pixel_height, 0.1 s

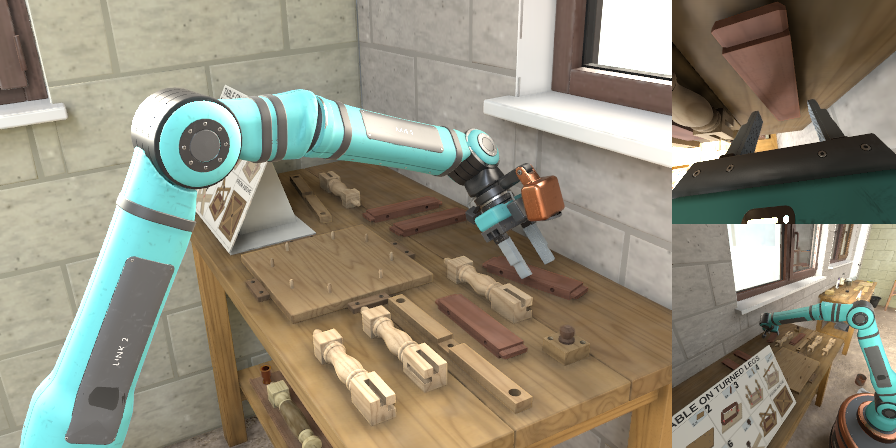R 318 535 1040, 44 77 -47, 73 0 68, 64. Base. Camera 570, -3 39 92, 100 7 0

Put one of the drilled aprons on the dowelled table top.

R534269023500500500500 B500500500
